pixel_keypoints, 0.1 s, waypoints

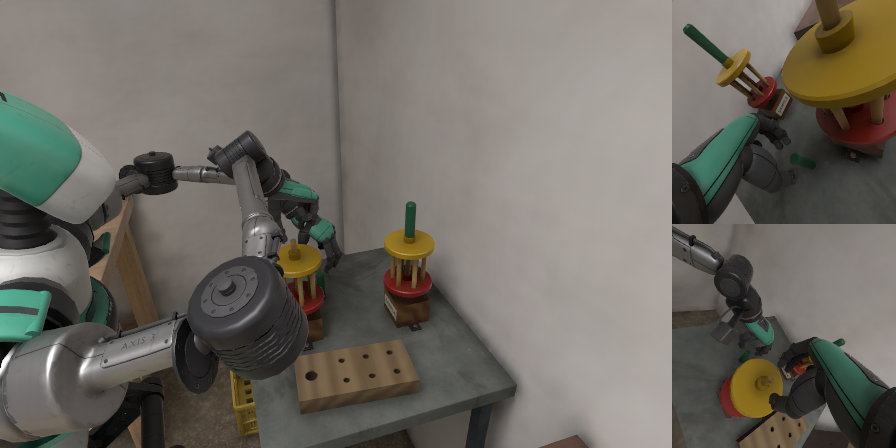R -84 13 843, 5 87 49, 65 -40 64, 41, tips 15 19 124, 24 74 125, 7 75 125, -10 40 65, -21 39 57. L -42 97 1034, 4 88 48, -92 -15 35, 36, tips 15 -21 124, 23 -72 126, 6 -72 125, -10 -40 66, -22 -39 60. Base. Camera 687, -4 -88 -48

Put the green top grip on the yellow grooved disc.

R488425438481523441503503444t500500500i500501500m500501500r500500501l501500502 L479494499470554501493561498t500500500i500500500m500499500r500501499l501500499 B501499500
